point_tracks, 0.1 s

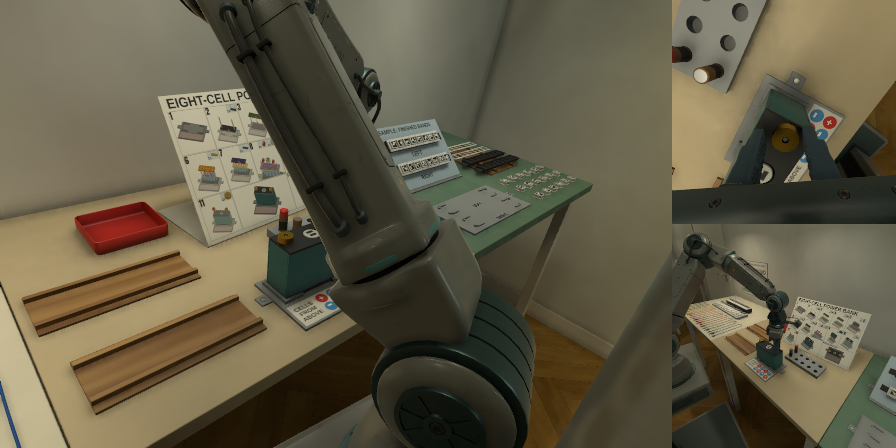R 0 -16 772, -11 87 47, 97 20 -14, 35. Camera 1282, 12 -87 -48
0: (343.1, 151.2, 0.715)
1: (320.5, 211.4, 0.776)
2: (349.8, 217.4, 0.768)

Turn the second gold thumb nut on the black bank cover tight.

0: (345.6, 136.9, 0.703)
1: (322.0, 200.1, 0.760)
2: (352.5, 204.3, 0.759)
